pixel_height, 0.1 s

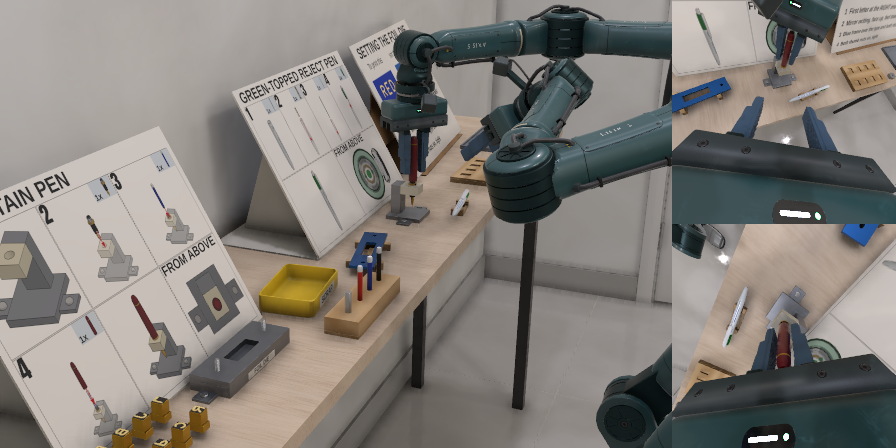R 137 482 1640, 0 100 0, -90 0 -43, 21. L 241 418 1519, -48 64 60, 78 0 62, 56. Camera 579, 0 34 94, 100 0 0

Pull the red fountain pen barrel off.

R412165097500563500500 L482148161
